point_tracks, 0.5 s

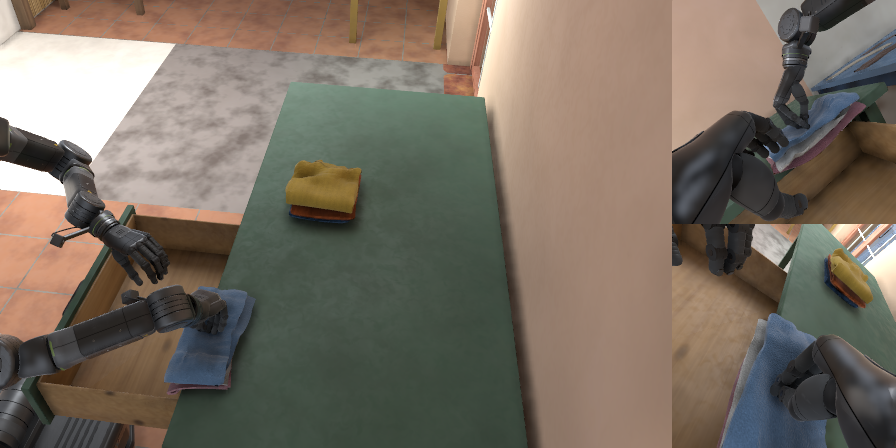R -290 226 1276, -2 73 68, 29 -65 70, 0, tips 13 49 121, 21 47 124, 3 49 125, -12 47 122, -28 49 110. L -435 126 1343, 44 86 26, -72 17 67, 60, tips 15 -9 125, 21 -84 126, 4 -84 126, -12 -85 122, -28 -86 109. Base. Camera 1878, 2 -73 -68
0: (193.9, 290.8, 1.194)
1: (199.6, 330.2, 1.269)
2: (203.8, 323.2, 1.283)
3: (0.013, 0.049, 0.121)
4: (0.021, 0.047, 0.124)
5: (0.003, 0.049, 0.125)
6: (-0.012, 0.047, 0.122)
7: (-0.028, 0.049, 0.110)
10: (117.3, 233.2, 1.312)
11: (136.9, 279.6, 1.370)
12: (154.5, 276.0, 1.316)
13: (0.015, -0.009, 0.125)
14: (0.021, -0.084, 0.126)
15: (0.004, -0.084, 0.126)
16: (-0.012, -0.085, 0.122)
17: (-0.028, -0.086, 0.109)
base: (0.000, 0.000, 0.000)

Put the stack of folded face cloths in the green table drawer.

0: (194.0, 291.0, 1.194)
1: (199.6, 330.4, 1.269)
2: (203.8, 323.3, 1.283)
3: (0.021, 0.083, 0.098)
4: (0.018, 0.024, 0.111)
5: (0.005, 0.036, 0.118)
10: (120.3, 245.1, 1.299)
11: (151.3, 288.9, 1.350)
12: (168.9, 275.3, 1.302)
14: (0.021, -0.085, 0.126)
17: (-0.027, -0.086, 0.109)
